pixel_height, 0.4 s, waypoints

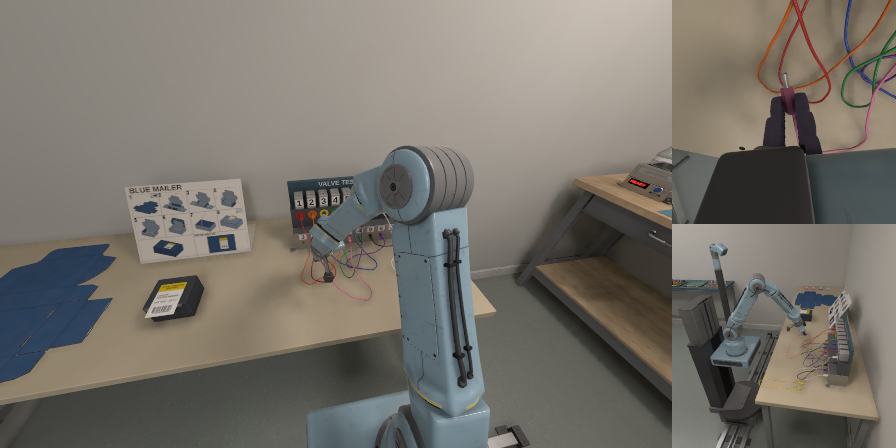R -63 552 529, -23 90 38, 86 0 50, 11. Base. Camera 671, 0 61 79, 100 0 0

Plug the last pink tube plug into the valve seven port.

R342245146500513500489 B500500500
